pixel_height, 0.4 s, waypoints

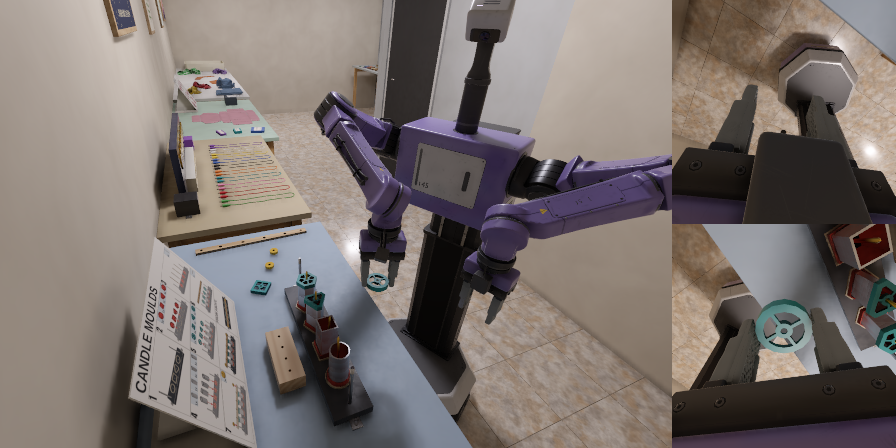R 111 507 587, -1 100 -1, -100 -1 -3, 52. L 324 528 522, -1 100 0, -68 0 73, 51. Base. Camera 718, 1 52 85, 100 -3 0

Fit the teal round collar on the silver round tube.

R375281207501500499494 L475310187501500499500 B592500500
